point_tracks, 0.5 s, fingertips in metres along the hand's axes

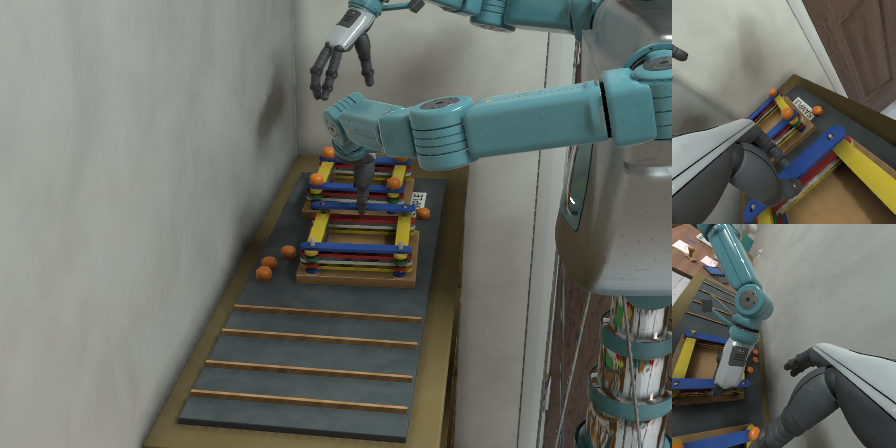R 19 -249 1906, 0 91 41, -73 28 -62, 96, tips 15 -12 123, 21 106 124, 4 106 125. L 49 -37 1904, 1 91 41, -11 41 -91, 9, tips 16 -29 124, 15 -61 125, 7 -45 62. Base. Camera 834, -1 -91 -41
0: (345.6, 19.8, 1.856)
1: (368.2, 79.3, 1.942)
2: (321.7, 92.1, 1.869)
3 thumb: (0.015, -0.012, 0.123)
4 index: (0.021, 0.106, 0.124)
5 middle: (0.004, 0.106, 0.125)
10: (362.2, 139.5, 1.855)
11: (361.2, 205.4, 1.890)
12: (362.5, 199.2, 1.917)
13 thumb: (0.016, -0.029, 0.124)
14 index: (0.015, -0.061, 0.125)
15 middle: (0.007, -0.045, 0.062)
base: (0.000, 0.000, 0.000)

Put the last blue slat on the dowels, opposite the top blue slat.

0: (345.7, 19.7, 1.857)
1: (368.3, 79.2, 1.942)
2: (321.8, 91.9, 1.870)
10: (362.2, 145.2, 1.859)
11: (361.4, 209.9, 1.899)
12: (362.3, 205.6, 1.917)
13 thumb: (0.017, -0.042, 0.121)
14 index: (0.018, -0.048, 0.121)
15 middle: (0.007, -0.045, 0.063)
